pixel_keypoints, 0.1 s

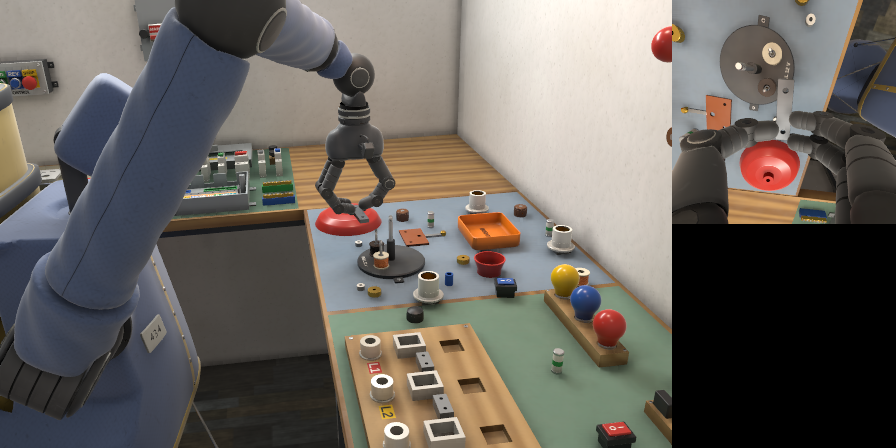R 39 -29 1250, 3 92 39, -97 12 -21, 10, tips 0 -18 159, 15 15 160, -15 15 160. Base. Camera 571, -4 -92 -40

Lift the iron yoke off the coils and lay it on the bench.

R504394525509478524500480524t500518488i500486492m500487494 B500500500
